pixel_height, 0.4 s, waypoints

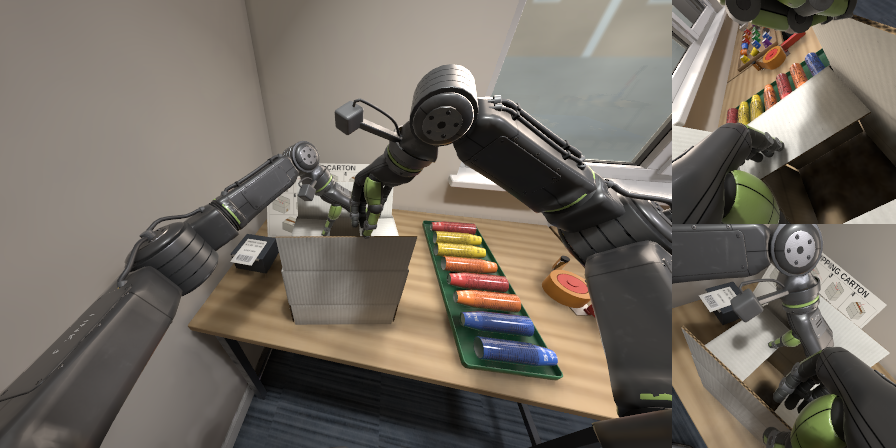R 48 256 325, -15 96 -24, -26 20 94, 26, tips 15 25 125, 21 65 125, 4 66 125, -13 66 122, -27 74 110. L 29 382 456, 1 100 -1, -100 0 -3, 96, tips 15 12 123, 21 -104 125, 4 -106 125, -13 -107 122, -28 -104 102. Base. Head -5 38. Camera 619, 0 61 79, 100 0 0

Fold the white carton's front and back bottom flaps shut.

R350243339510513477485t500508500i500491500m500492500r500490500l500494500 L345232234500500501499t500502499i500499500m500499499r500500500l499500500 B500500500 E500500
